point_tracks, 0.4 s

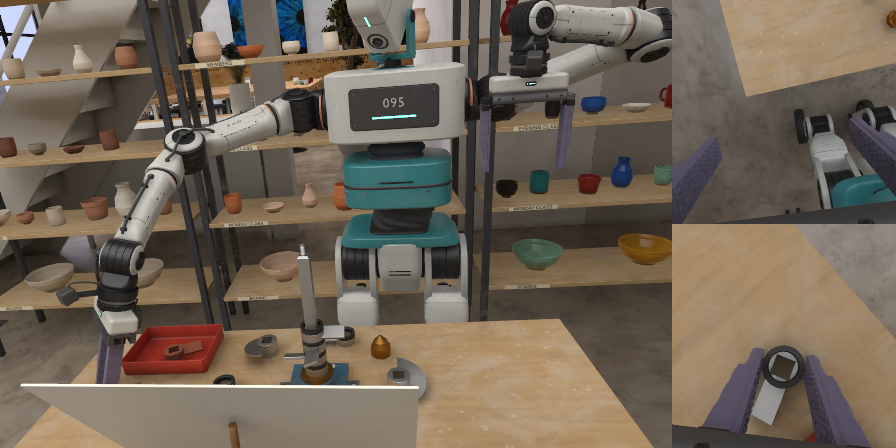R -437 312 850, -19 97 14, -61 -23 76, 41. L 366 -119 880, 8 93 35, -99 3 16, 128. Base. Camera 587, -8 -93 -35
0: (112.1, 328.1, 0.832)
1: (108.5, 395.8, 0.827)
2: (101.2, 379.4, 0.873)
10: (525.4, 99.4, 0.838)
11: (482.1, 164.1, 0.891)
12: (561.4, 160.4, 0.868)
base: (0.000, 0.000, 0.000)

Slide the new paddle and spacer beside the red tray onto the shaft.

0: (112.8, 329.7, 0.834)
1: (110.0, 399.4, 0.822)
2: (101.0, 379.1, 0.880)
10: (525.3, 99.4, 0.838)
11: (482.0, 164.1, 0.891)
12: (561.3, 160.4, 0.868)
